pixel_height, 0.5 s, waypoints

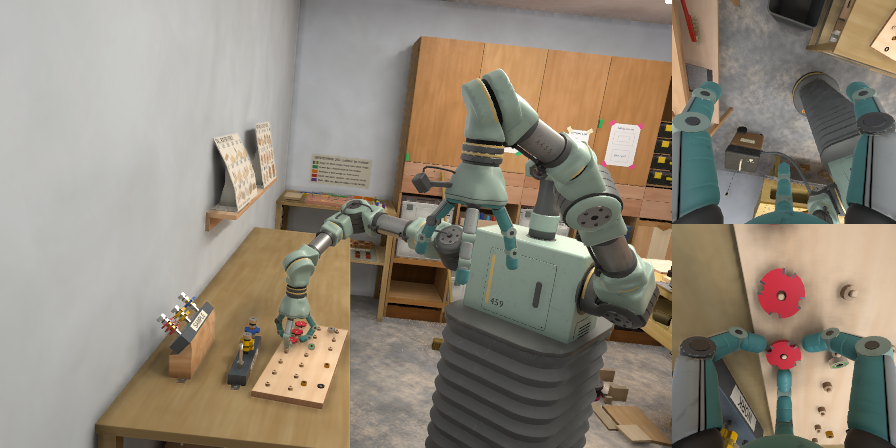R -61 691 1436, 0 100 0, 75 0 -66, 43, tips 0 -30 132, 26 15 133, -25 15 132. L 220 208 769, 0 100 0, -70 0 72, 142, tips 0 82 147, 71 -41 147, -71 -41 147. Base. Camera 711, 2 22 98, 99 -10 0

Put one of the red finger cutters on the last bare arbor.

R291341020500500500488t500503500i493495500m503498501 L464259504500500500500 B500500500
